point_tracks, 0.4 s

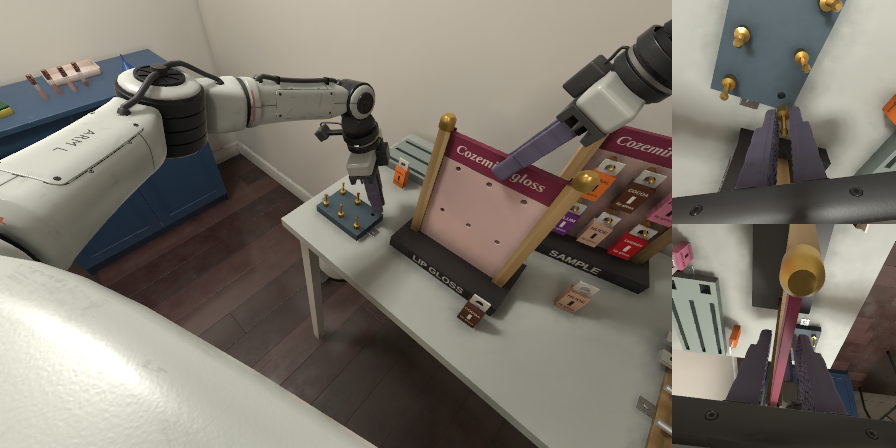R 268 -91 460, -30 37 88, -71 53 -46, 28. L 99 -46 701, 27 66 70, 26 -75 61, 13. Base. Head 28 49. Camera 558, 0 -66 -75
0: (589.6, 109.7, 0.354)
1: (514.7, 157.7, 0.471)
2: (501.0, 171.1, 0.449)
10: (367.3, 162.3, 0.618)
11: (378.3, 198.5, 0.711)
12: (376.0, 208.3, 0.691)
base: (0.000, 0.000, 0.000)
head: (0.488, 0.854)

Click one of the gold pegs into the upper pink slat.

0: (589.4, 109.6, 0.354)
1: (510.7, 161.4, 0.464)
2: (504.9, 167.1, 0.455)
10: (370.5, 176.2, 0.552)
11: (392.4, 203.6, 0.647)
12: (391.0, 211.8, 0.639)
